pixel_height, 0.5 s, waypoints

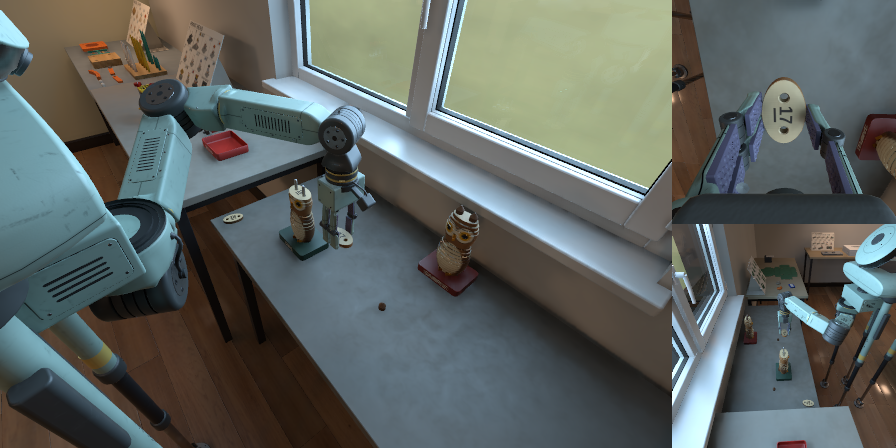R 15 509 554, 0 100 -1, 76 0 65, 42. Base. Camera 697, 1 66 75, 100 -1 0

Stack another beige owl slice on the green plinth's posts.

R305173250501505501490 B500500500
